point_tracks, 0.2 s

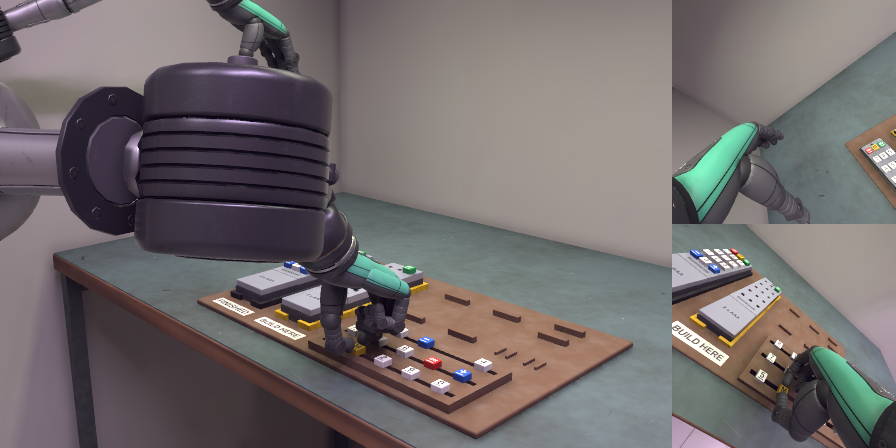R 25 142 842, 0 96 27, 72 -19 66, 3, tips 18 33 107, 18 58 108, 7 44 68, -10 40 60, -21 40 55. L -107 -216 1174, 1 96 26, -71 19 -67, 96, tips 15 12 123, 21 -106 124, 4 -106 125, -13 -107 122, -28 -104 102. Base. Camera 378, -1 -96 -26
0: (358.4, 247.9, 0.810)
1: (350.5, 353.6, 0.834)
2: (364.9, 347.6, 0.849)
3: (0.018, 0.033, 0.107)
4: (0.018, 0.058, 0.108)
5: (0.007, 0.044, 0.068)
6: (-0.010, 0.040, 0.060)
7: (-0.021, 0.040, 0.055)
10: (263.6, 3.7, 1.143)
11: (236.3, 86.5, 1.135)
12: (294.1, 81.6, 1.213)
13: (0.015, 0.012, 0.123)
14: (0.021, -0.106, 0.124)
15: (0.004, -0.106, 0.125)
16: (-0.013, -0.107, 0.122)
17: (-0.028, -0.104, 0.102)
base: (0.000, 0.000, 0.000)

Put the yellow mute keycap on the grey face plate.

0: (358.7, 244.7, 0.809)
1: (351.5, 350.3, 0.834)
2: (364.3, 344.9, 0.848)
3: (0.018, 0.037, 0.104)
4: (0.020, 0.053, 0.106)
5: (0.007, 0.044, 0.065)
6: (-0.010, 0.041, 0.058)
7: (-0.021, 0.040, 0.053)
10: (263.7, 3.8, 1.143)
11: (236.4, 86.5, 1.135)
12: (294.2, 81.6, 1.213)
